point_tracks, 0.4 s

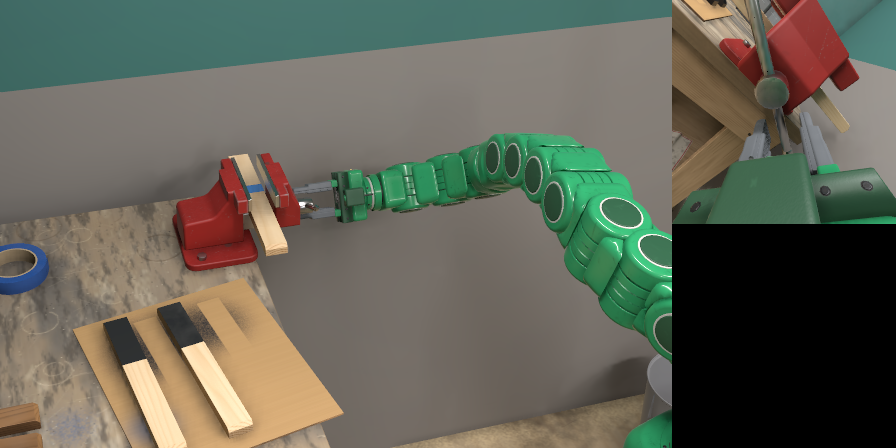R -68 -39 1976, -96 14 -24, -12 -99 -11, 36. Camera 2012, 2 -82 -58
0: (359.8, 193.3, 2.005)
1: (300.4, 216.9, 1.978)
2: (296.7, 187.2, 1.973)

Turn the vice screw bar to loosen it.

0: (360.5, 193.8, 2.007)
1: (301.1, 217.3, 1.980)
2: (297.4, 187.7, 1.975)
